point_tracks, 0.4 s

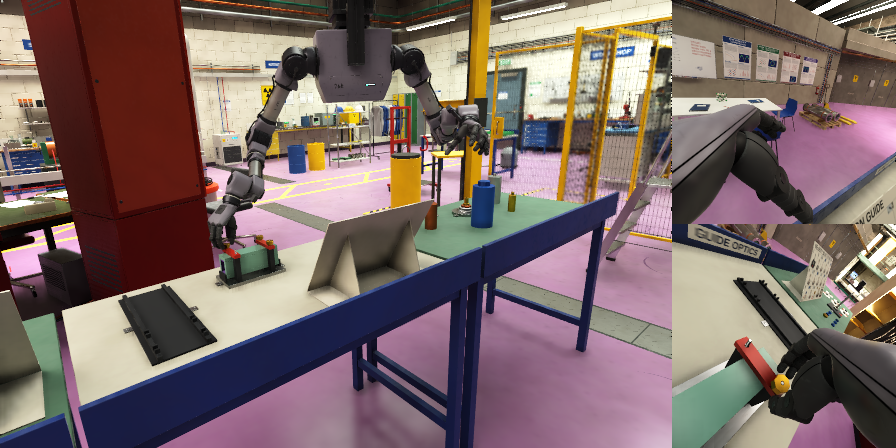R -386 69 1402, 4 96 29, -53 27 -81, 33, tips 15 22 124, 23 71 125, 5 71 125, -11 40 66, -27 38 59. L 392 -236 1253, -55 79 -26, -42 1 91, 96, tips 15 12 123, 26 -105 124, 5 -106 125, -16 -106 122, -40 -102 103. Base. Camera 569, -4 -96 -28
0: (221.2, 209.6, 1.367)
1: (230.9, 240.2, 1.423)
2: (219.6, 244.9, 1.380)
3: (0.015, 0.022, 0.124)
4: (0.023, 0.071, 0.125)
5: (0.005, 0.071, 0.125)
6: (-0.011, 0.040, 0.066)
7: (-0.027, 0.038, 0.059)
10: (476.9, 120.2, 1.284)
11: (447.0, 151.0, 1.306)
12: (473.1, 144.5, 1.200)
13: (0.015, 0.012, 0.123)
14: (0.026, -0.105, 0.124)
15: (0.005, -0.106, 0.125)
16: (-0.016, -0.106, 0.122)
17: (-0.040, -0.102, 0.103)
base: (0.000, 0.000, 0.000)

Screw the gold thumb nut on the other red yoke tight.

0: (220.9, 209.4, 1.367)
1: (226.4, 240.0, 1.426)
2: (223.7, 244.9, 1.375)
3: (0.015, 0.023, 0.124)
5: (0.005, 0.070, 0.125)
6: (-0.011, 0.040, 0.065)
7: (-0.027, 0.038, 0.060)
10: (477.0, 120.2, 1.284)
11: (447.2, 151.0, 1.305)
12: (473.3, 144.5, 1.200)
